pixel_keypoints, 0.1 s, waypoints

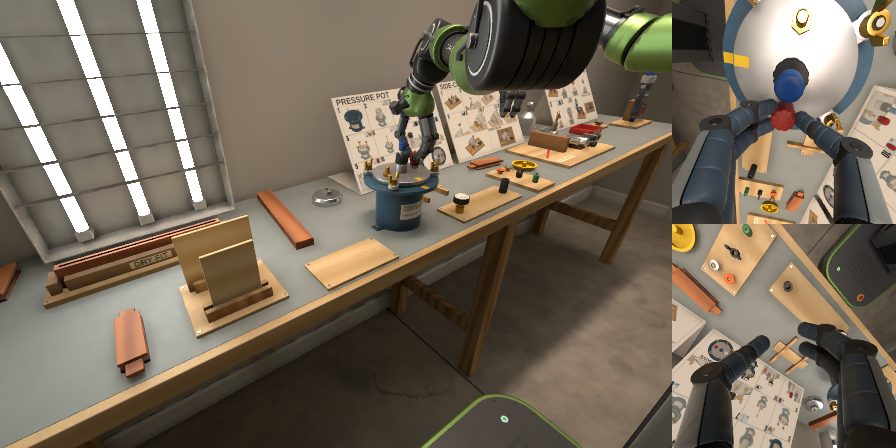R 451 -304 865, 3 86 50, -15 50 -85, 30, tips 0 -24 145, 12 23 147, -12 23 146. L 192 -173 793, 9 90 43, -60 -29 74, 17, tips 0 19 145, 12 -15 146, -12 -16 146. Base. Camera 428, -4 -87 -50

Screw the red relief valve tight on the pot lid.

R679252501665325504672331496t500499500i500500500m500501500 L580313502575390496579393505t500500500i500501500m500501500 B500500500
